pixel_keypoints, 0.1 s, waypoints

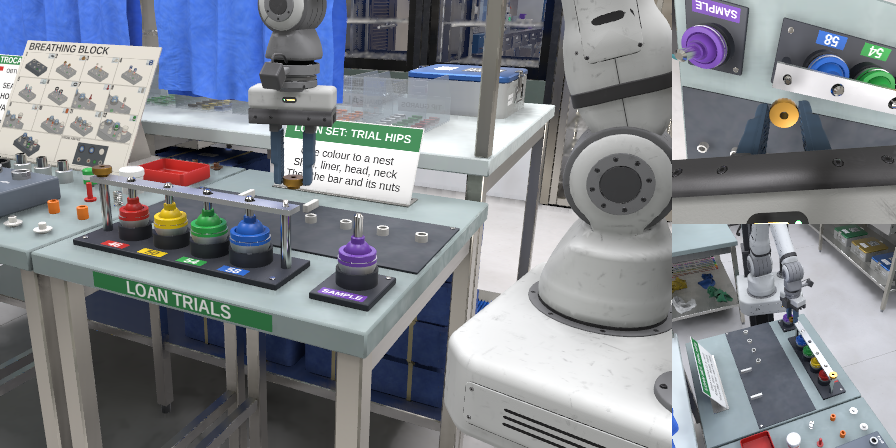R -59 -67 895, -2 94 33, -99 -6 12, 29. Camera 359, 2 -95 -32

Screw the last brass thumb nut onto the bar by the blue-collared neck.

R447303476463438477434435475
